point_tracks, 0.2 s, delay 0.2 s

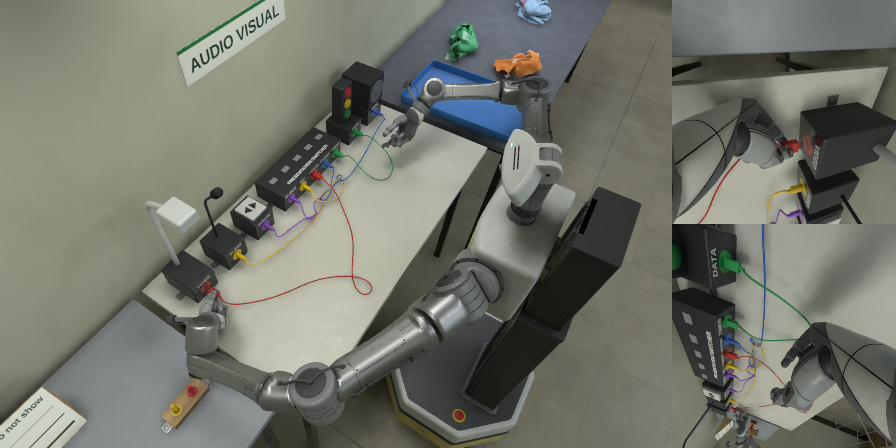R 173 -295 1546, -78 54 -32, 6 57 82, 22, tips 14 24 134, 16 78 135, 7 47 80, -11 44 71. L -356 205 1304, -2 -69 72, 8 -72 -69, 0, tips 19 -50 133, 16 -71 136, 7 -49 68, -11 -47 60. Base. Camera 1206, 0 -61 -79
0: (409.5, 122.1, 1.584)
1: (384.7, 133.7, 1.528)
2: (384.4, 142.6, 1.563)
3: (0.014, 0.024, 0.134)
4: (0.016, 0.078, 0.135)
5: (0.007, 0.047, 0.080)
6: (-0.011, 0.044, 0.071)
10: (206.1, 328.0, 1.217)
11: (213.4, 290.6, 1.297)
12: (214.2, 294.8, 1.311)
13: (0.019, -0.050, 0.133)
14: (0.016, -0.071, 0.136)
15: (0.007, -0.049, 0.068)
16: (-0.011, -0.047, 0.060)
base: (0.000, 0.000, 0.000)

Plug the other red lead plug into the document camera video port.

0: (409.5, 122.1, 1.584)
1: (384.7, 133.8, 1.528)
2: (384.4, 142.5, 1.563)
3: (0.014, 0.023, 0.134)
6: (-0.011, 0.044, 0.072)
10: (205.2, 326.2, 1.216)
11: (211.9, 289.4, 1.297)
12: (212.5, 293.7, 1.311)
13: (0.024, -0.089, 0.108)
14: (0.025, -0.026, 0.112)
15: (0.007, -0.048, 0.068)
